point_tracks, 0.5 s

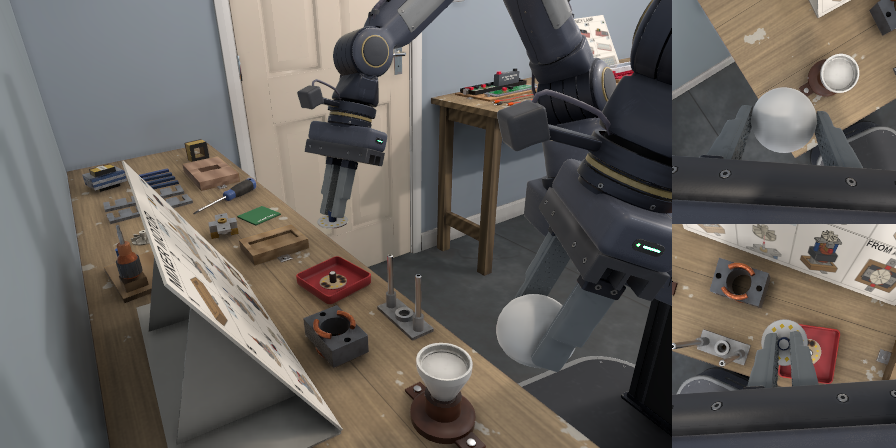R -4 -24 718, -19 97 12, -78 -22 58, 11. L 162 80 387, -28 85 45, 12 -44 89, 58. Camera 449, -7 -90 -43
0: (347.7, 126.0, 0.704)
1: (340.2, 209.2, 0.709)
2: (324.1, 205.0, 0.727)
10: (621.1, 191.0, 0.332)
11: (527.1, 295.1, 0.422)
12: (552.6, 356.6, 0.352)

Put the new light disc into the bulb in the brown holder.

0: (387.8, 145.3, 0.601)
1: (386.4, 242.8, 0.604)
2: (366.1, 239.5, 0.615)
10: (621.5, 191.0, 0.332)
11: (528.0, 297.1, 0.419)
12: (551.6, 353.9, 0.355)
